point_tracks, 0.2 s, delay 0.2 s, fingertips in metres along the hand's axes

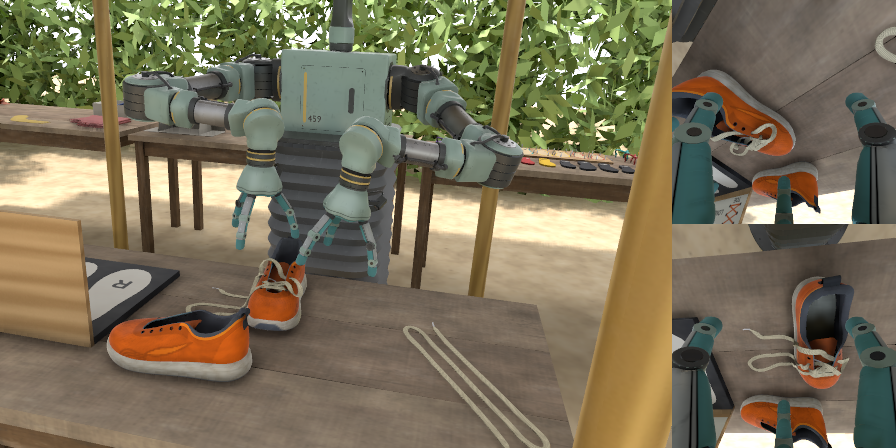R -170 18 1181, -9 95 30, 68 27 -68, 142, tips 0 -82 146, 71 41 146, -71 41 146. L -4 64 1096, -24 92 32, 91 33 -26, 142, tips 0 82 147, 71 -41 147, -71 -41 147. Base. Camera 535, 5 -95 -32
0: (259.0, 177.1, 1.145)
1: (235.4, 221.1, 1.236)
2: (279.4, 242.4, 1.126)
3 thumb: (0.000, -0.082, 0.146)
4 index: (0.071, 0.041, 0.146)
5 middle: (-0.071, 0.041, 0.146)
10: (348.2, 199.1, 1.057)
11: (370.6, 269.0, 1.075)
12: (297.2, 241.1, 1.116)
13 thumb: (0.000, 0.082, 0.147)
14 index: (0.071, -0.041, 0.147)
15 middle: (-0.071, -0.041, 0.147)
base: (0.000, 0.000, 0.000)

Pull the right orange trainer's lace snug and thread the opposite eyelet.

0: (300.2, 179.8, 1.166)
1: (259.8, 214.2, 1.245)
2: (311.0, 246.8, 1.163)
10: (305.6, 209.5, 0.993)
11: (324.9, 284.0, 1.019)
12: (249.2, 248.9, 1.049)
13 thumb: (0.000, 0.082, 0.146)
